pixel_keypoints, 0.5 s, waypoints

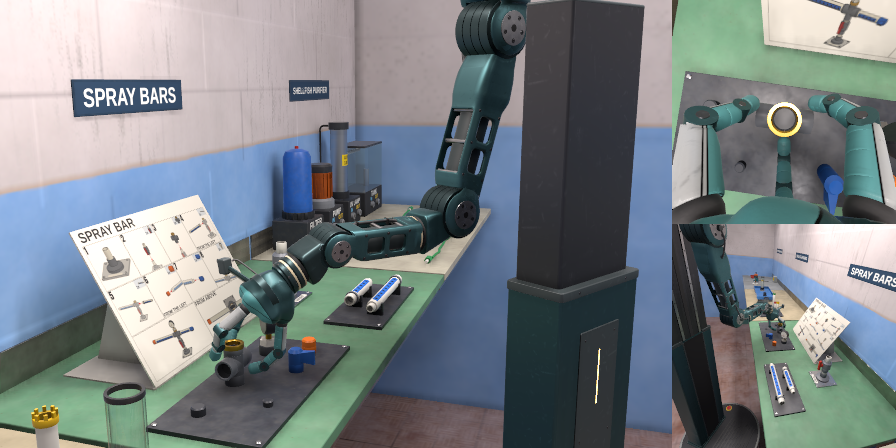R -170 215 1162, -52 81 27, 58 11 81, 65, tips 0 -41 152, 36 21 152, -35 20 153. Base. Camera 504, -1 -98 -20

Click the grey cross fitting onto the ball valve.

R434606500384690505413687495t500507501i493496500m507496500
